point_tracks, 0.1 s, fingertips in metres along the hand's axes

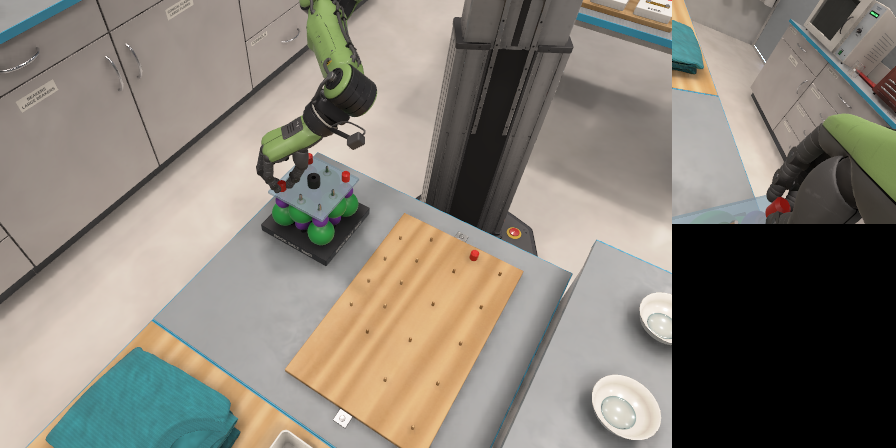R -100 -76 975, -13 63 77, -97 7 -22, 7, tips 15 34 124, 24 56 125, 5 56 125, -10 43 56. Base. Camera 843, 0 -62 -79
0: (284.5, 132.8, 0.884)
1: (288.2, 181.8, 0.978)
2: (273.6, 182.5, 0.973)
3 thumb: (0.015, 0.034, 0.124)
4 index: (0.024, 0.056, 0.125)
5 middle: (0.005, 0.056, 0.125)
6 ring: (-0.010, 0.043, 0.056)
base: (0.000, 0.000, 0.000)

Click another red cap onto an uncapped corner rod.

0: (284.6, 131.8, 0.882)
1: (286.1, 181.0, 0.976)
2: (275.3, 181.6, 0.971)
3 thumb: (0.016, 0.047, 0.120)
4 index: (0.023, 0.050, 0.123)
5 middle: (0.005, 0.051, 0.123)
